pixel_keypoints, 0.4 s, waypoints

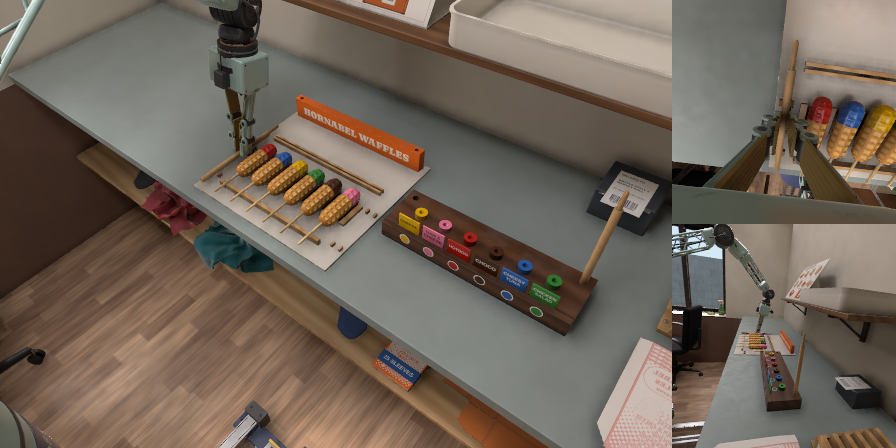R -236 -201 1294, -7 78 62, 76 45 -48, 12. Camera 1622, -7 -67 -74

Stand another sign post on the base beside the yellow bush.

R417289379429345407436349411
